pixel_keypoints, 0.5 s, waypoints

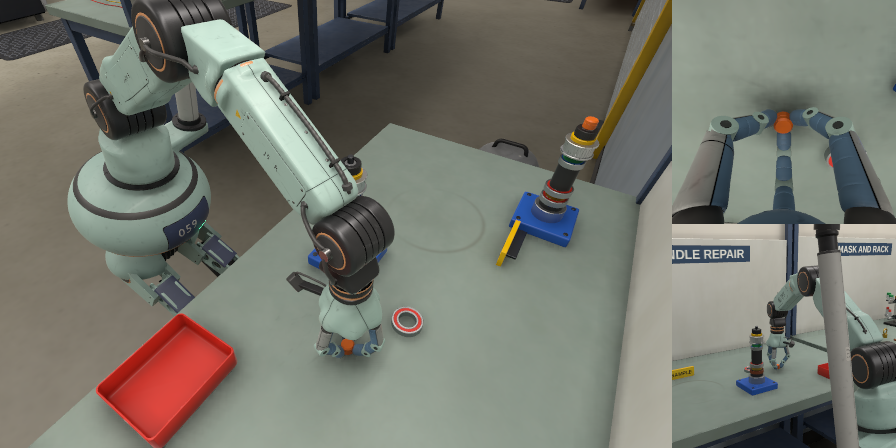R 20 196 630, 0 73 69, 83 -39 41, 17, tips 0 -18 146, 14 8 145, -13 8 145. Base. Camera 597, 0 -73 -68

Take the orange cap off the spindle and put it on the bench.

R513618511501693507522672511t500496500i503502500m497502500
